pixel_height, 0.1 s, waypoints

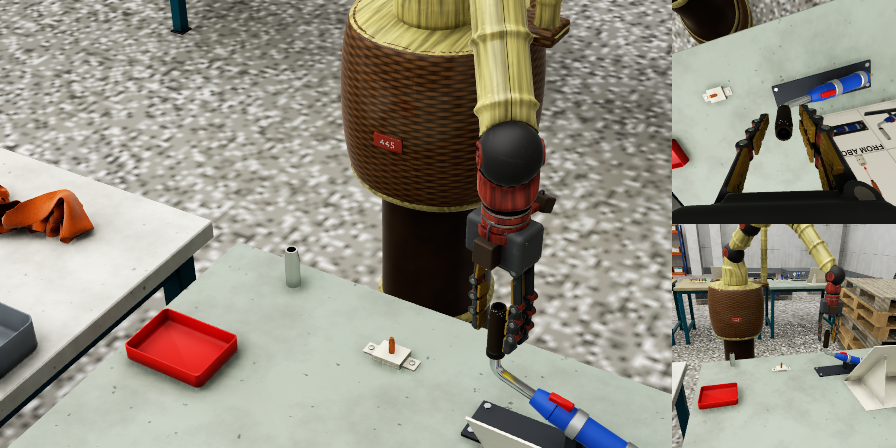R 193 1011 1179, 0 100 0, 72 0 -69, 50. Base. Camera 1209, -2 58 82, 100 3 0

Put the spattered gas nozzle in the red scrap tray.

R496327191499500500500 B500501500
